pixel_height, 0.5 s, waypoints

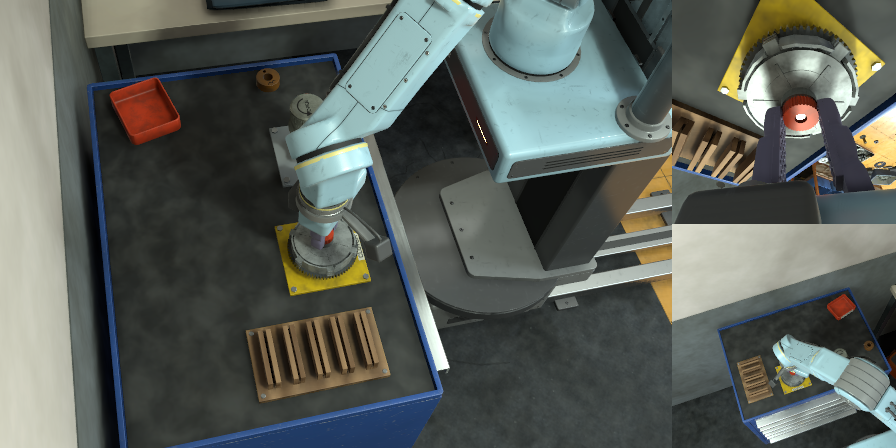R 41 871 508, 0 100 0, 50 0 87, 24. Camera 935, 6 85 52, 100 -7 0

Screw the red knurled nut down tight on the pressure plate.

R315229064501630500477
